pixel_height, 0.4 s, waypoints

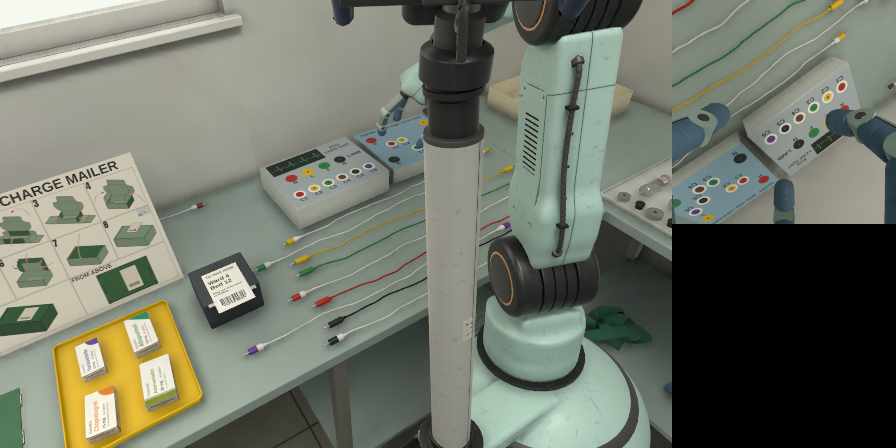R 105 506 886, -39 91 12, -79 -40 46, 79, tips 0 -54 146, 38 22 147, -38 22 147. Base. Camera 785, -4 65 76, 100 6 0

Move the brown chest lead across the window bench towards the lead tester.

R359136251479544523467t500518500i484491500m516491500 B500500500
